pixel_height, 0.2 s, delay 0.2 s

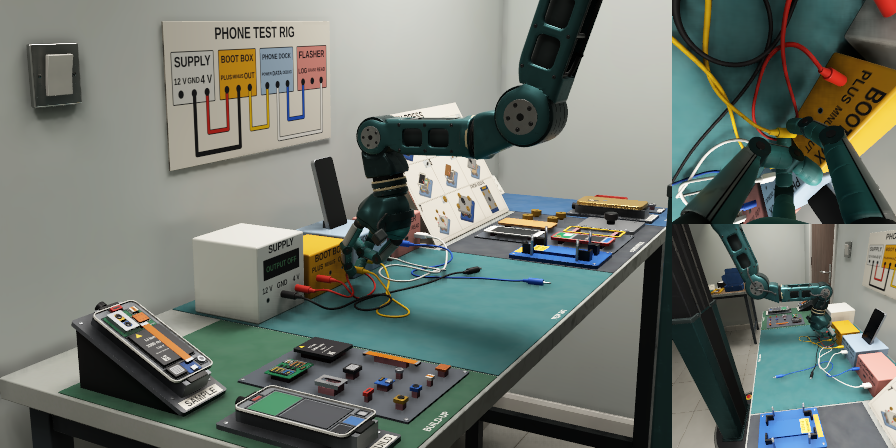R 37 418 1510, -37 89 28, -71 -46 53, 21, tips 0 30 106, 11 6 153, -12 7 154. Base. Camera 454, 0 22 98, 100 1 0

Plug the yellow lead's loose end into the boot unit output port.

R355267037500500500485t500500500i482489489m519490489
